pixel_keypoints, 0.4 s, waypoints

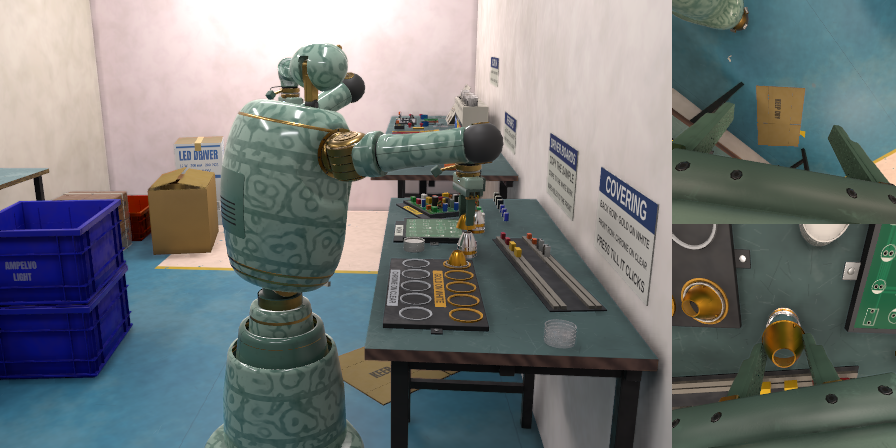R 354 -14 1789, 1 97 26, -15 -25 96, 43. L -159 -330 2345, 2 97 26, -46 -22 86, 110. Base. Camera 564, -2 -97 -26

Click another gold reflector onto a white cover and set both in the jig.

R587428529589494531583488526 L453310500 B500500500
